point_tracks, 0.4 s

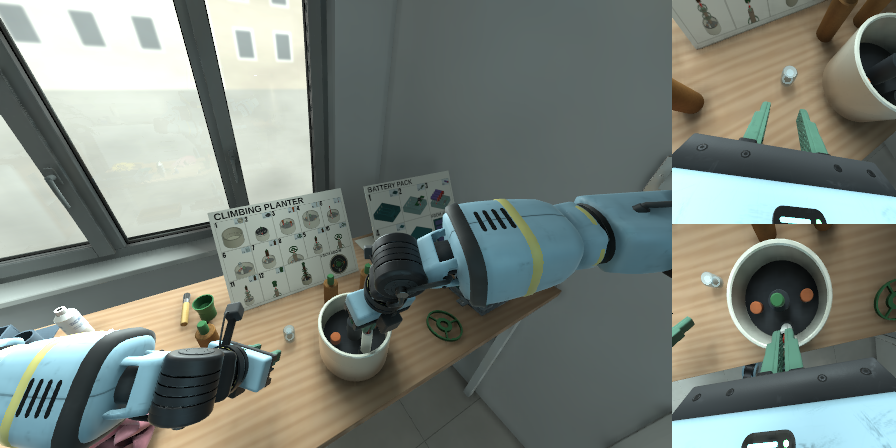R 65 205 463, -10 71 70, 92 -20 34, 5. L -149 274 480, 18 34 92, 96 14 -24, 38. Base. Camera 567, 0 -86 -52
0: (381.3, 294.9, 0.379)
1: (361.6, 325.4, 0.459)
2: (372.0, 321.1, 0.467)
10: (230.5, 365.3, 0.370)
11: (277.1, 355.8, 0.473)
12: (253.0, 348.3, 0.487)
base: (0.000, 0.000, 0.000)

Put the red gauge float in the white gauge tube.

0: (381.6, 295.2, 0.380)
1: (357.6, 327.4, 0.456)
2: (376.3, 319.7, 0.471)
10: (230.6, 365.0, 0.370)
11: (277.1, 355.6, 0.474)
12: (253.0, 348.1, 0.488)
